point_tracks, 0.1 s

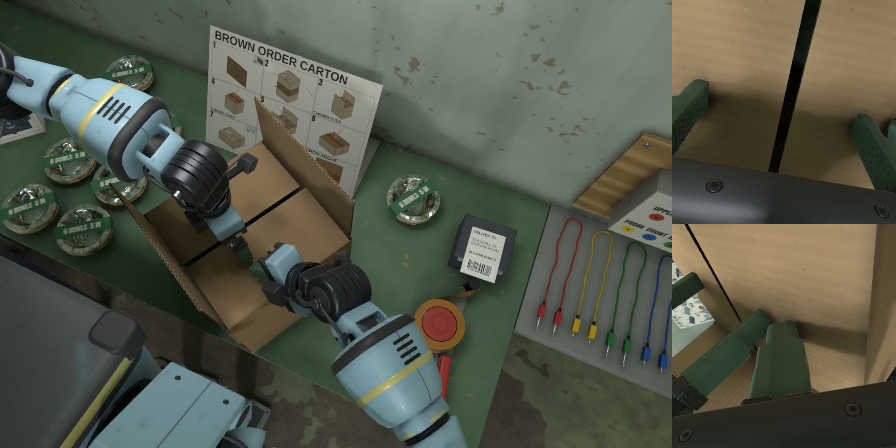R -135 80 819, -67 -8 74, 40 80 45, 0. L -193 15 850, 2 42 91, 59 73 -35, 110. Base. Camera 1054, 0 -41 -91
0: (299.6, 281.1, 0.730)
1: (254.5, 264.8, 0.815)
2: (260.0, 273.5, 0.824)
10: (210.4, 200.5, 0.741)
11: (246.6, 258.3, 0.827)
12: (210.0, 205.3, 0.872)
base: (0.000, 0.000, 0.000)

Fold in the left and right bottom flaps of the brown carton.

0: (301.5, 283.6, 0.732)
1: (257.0, 267.8, 0.817)
2: (262.5, 276.5, 0.826)
10: (212.5, 203.8, 0.751)
11: (247.5, 260.0, 0.839)
12: (210.8, 207.0, 0.882)
